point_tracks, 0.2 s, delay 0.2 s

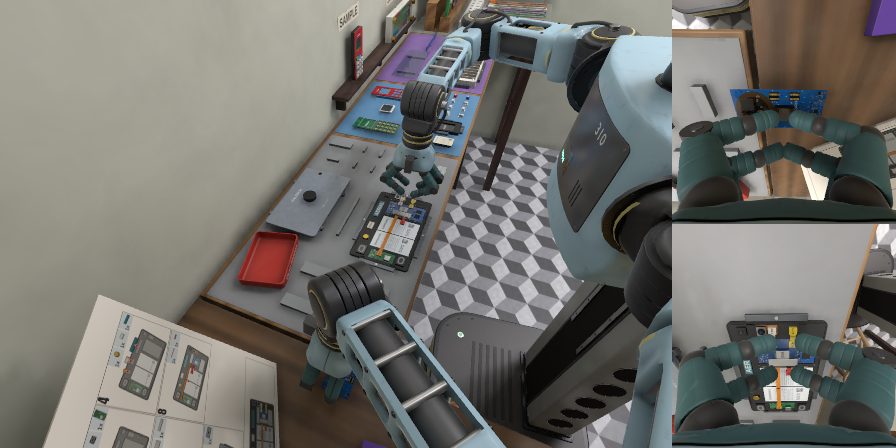R 167 -69 808, 3 72 69, 91 27 -31, 15, tips 19 -14 109, 19 17 109, -19 14 109, -19 -14 109. L -6 222 554, -7 64 76, -41 68 -61, 8, tips 19 12 109, 19 -12 109, -19 -6 107, -19 6 107. Base. Camera 586, -5 -68 -73
0: (414.7, 147.2, 0.725)
1: (400.6, 191.0, 0.814)
2: (415.3, 194.6, 0.803)
3: (0.019, -0.014, 0.109)
4: (0.019, 0.017, 0.109)
5: (-0.019, 0.014, 0.109)
6: (-0.019, -0.014, 0.109)
10: (337.5, 333.7, 0.462)
11: (327.7, 372.6, 0.545)
12: (335.0, 356.4, 0.562)
13: (0.019, 0.012, 0.109)
14: (0.019, -0.012, 0.109)
15: (-0.019, -0.006, 0.107)
16: (-0.019, 0.006, 0.107)
base: (0.000, 0.000, 0.000)

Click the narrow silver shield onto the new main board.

0: (429.3, 125.2, 0.793)
1: (415.6, 168.2, 0.880)
2: (427.8, 170.9, 0.871)
4: (0.019, 0.013, 0.109)
5: (-0.019, 0.013, 0.109)
6: (-0.019, -0.013, 0.109)
10: (337.7, 333.4, 0.462)
11: (328.8, 370.2, 0.548)
12: (334.2, 358.5, 0.560)
13: (0.019, 0.007, 0.106)
14: (0.019, -0.006, 0.105)
15: (-0.019, -0.002, 0.105)
16: (-0.019, 0.002, 0.105)
